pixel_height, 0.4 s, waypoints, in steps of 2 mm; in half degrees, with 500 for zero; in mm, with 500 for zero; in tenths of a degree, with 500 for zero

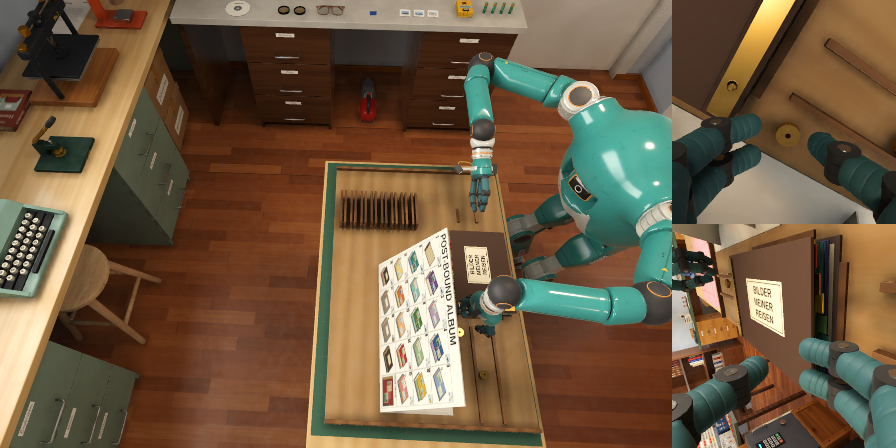R 448 1090 652, -2 51 -86, 3 86 51, 20, tips 0 -19 145, 12 18 147, -12 18 146. L 377 1110 305, 0 100 1, 45 1 -89, 30, tips 0 25 146, 12 -23 147, -12 -23 147. Base. Camera 2002, 0 88 48, 100 0 0

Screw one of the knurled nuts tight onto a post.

R480206456500500500501t500501500i500500500m500500500 L463328430499481501499t500500500i500500500m500500500 B500500500
